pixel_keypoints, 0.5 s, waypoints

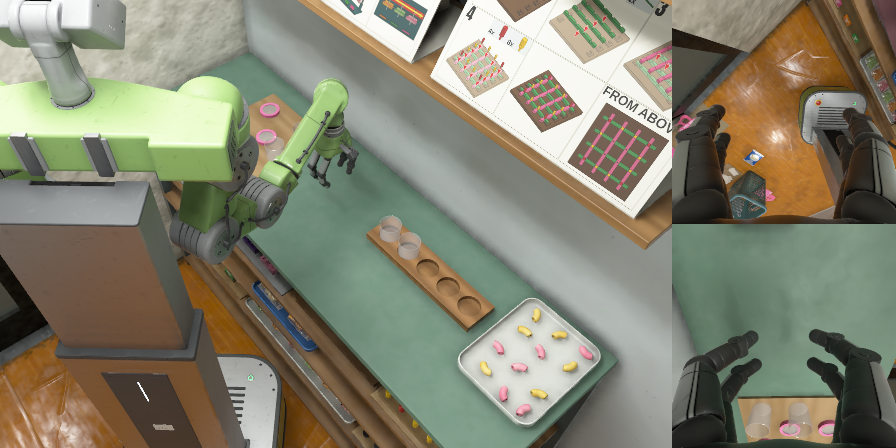R -5 -133 1689, 2 64 77, -77 50 -39, 56, tips 19 -36 146, 18 36 147, -18 36 146, -18 -36 146. L -769 -53 1685, 1 63 78, 100 2 -3, 126, tips 18 74 147, 18 -74 147, -18 -74 147, -18 74 147. Base. Camera 1333, -1 -63 -78

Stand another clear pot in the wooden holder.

R420346524437386523412408522t500500500i500500500m500500500r500500500 L188420500233469500178467500 B500500500
